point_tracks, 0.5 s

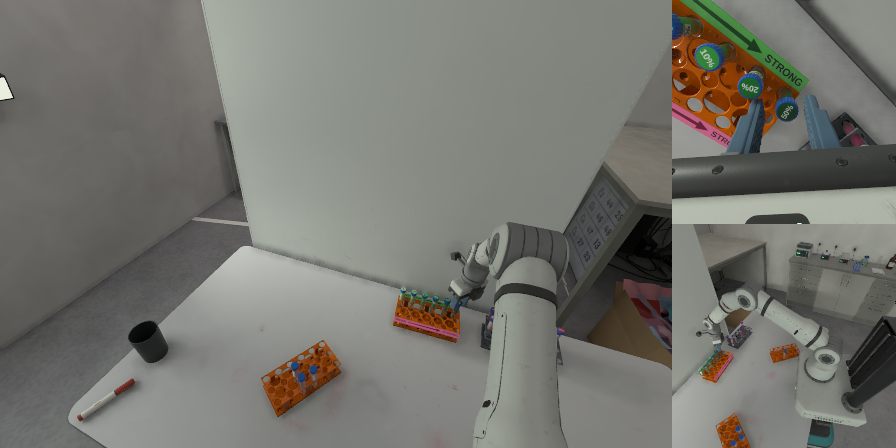R 414 267 970, -3 77 64, 91 -24 33, 36. Base. Camera 872, 0 -82 -57
0: (469.8, 279.5, 0.893)
1: (451.5, 305.1, 0.961)
2: (464.4, 299.6, 0.979)
base: (0.000, 0.000, 0.000)

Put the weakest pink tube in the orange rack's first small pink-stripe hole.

0: (488.0, 270.5, 0.845)
1: (468.1, 298.8, 0.911)
2: (481.6, 293.4, 0.929)
